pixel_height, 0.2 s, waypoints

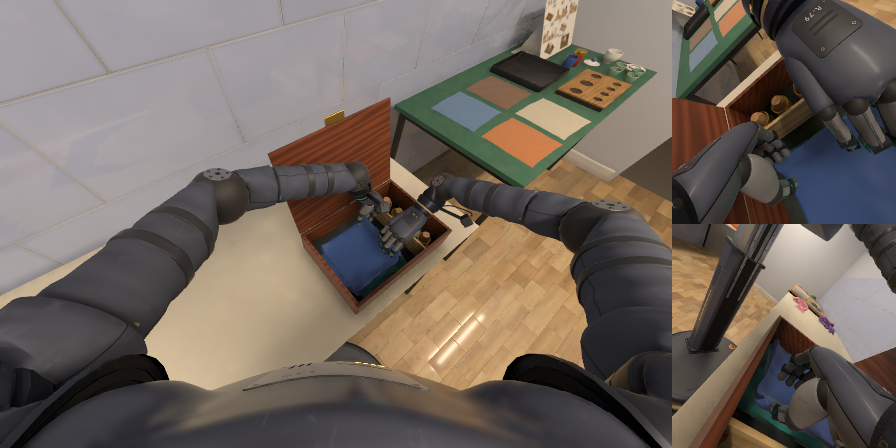R 178 642 321, -20 97 -16, -77 -25 -59, 31, tips 15 24 124, 21 70 125, 4 70 125, -13 71 122, -27 72 109. L 95 644 431, -21 96 -16, -77 -27 -58, 28, tips 15 -25 125, 21 -68 125, 4 -68 126, -13 -69 122, -27 -71 109. Base. Head 0 57. Camera 708, 0 84 54, 100 0 0

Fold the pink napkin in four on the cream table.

R397246075500500500504t500498500i500501500m500502500r500501500l500501500 L365217070500500500505t500502500i500498500m500498500r500498500l500498500 B500500500
